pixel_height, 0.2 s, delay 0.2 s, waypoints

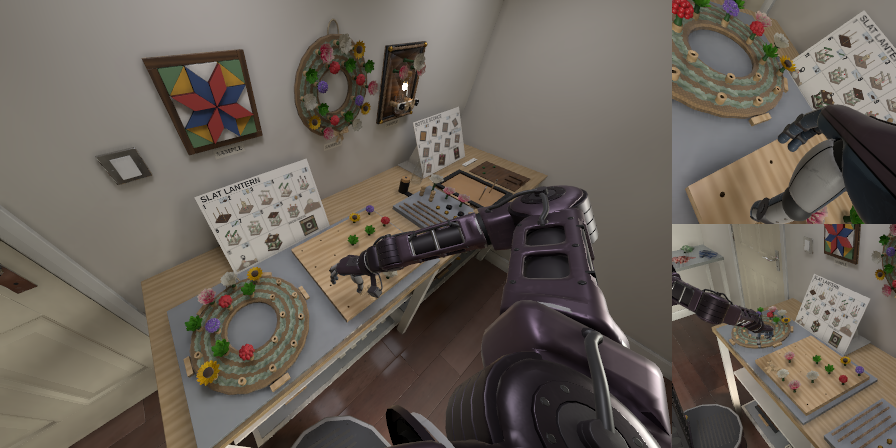R 29 570 343, 0 100 0, -90 0 44, 61, tips 13 3 104, 20 76 106, 5 76 105, -8 33 56, -18 33 50. Base. Head -26 44. Camera 709, 0 70 72, 100 0 0

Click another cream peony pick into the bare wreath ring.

R368270139500503500501t499499500i500501500m500500500r500500500l500500499 B500500500 E504500
